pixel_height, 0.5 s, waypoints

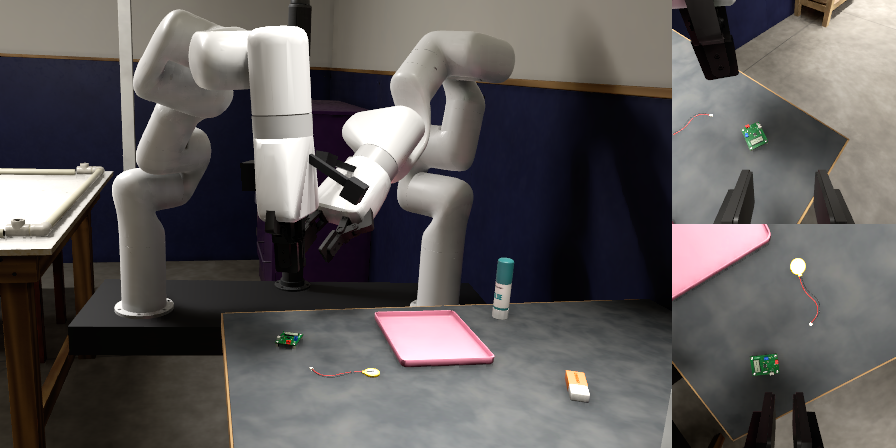R -50 239 813, 8 100 -2, -33 1 -94, 13. L -15 262 952, -51 63 -58, -76 -1 65, 44. Camera 381, 1 24 97, 100 -4 0

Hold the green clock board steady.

R314315075497567497500 L304285060472445512500
